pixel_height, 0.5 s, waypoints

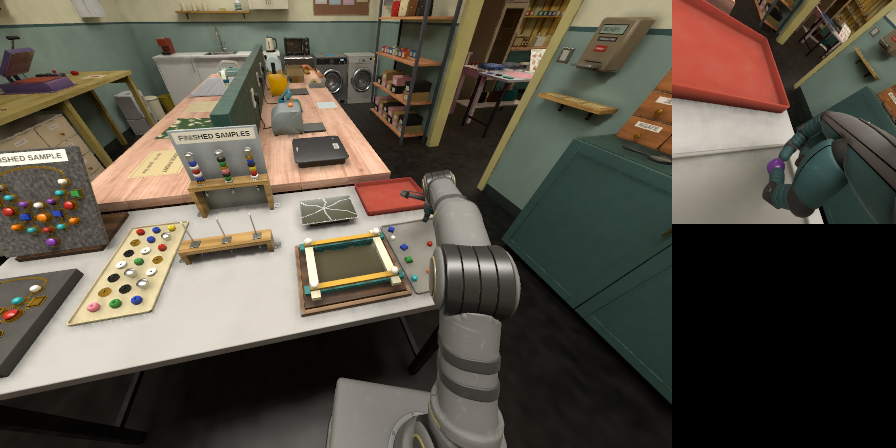R 299 484 554, 0 100 0, 60 0 80, 5, tips 14 25 91, 15 49 92, 5 37 57. Base. Head 8 42. Camera 528, 0 68 74, 100 0 0

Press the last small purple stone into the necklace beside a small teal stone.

R426207101500496500495t501509496i501491494m500501496 B500500500
